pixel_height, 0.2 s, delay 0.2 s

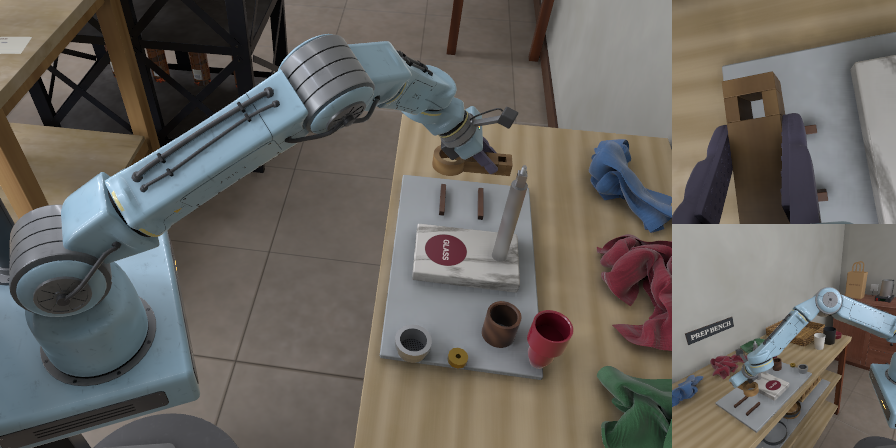R 279 756 856, 67 73 -11, -14 -1 -99, 31. Base. Camera 890, 0 73 68, 100 1 0

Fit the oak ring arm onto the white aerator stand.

R491159147500500500489 B500500500
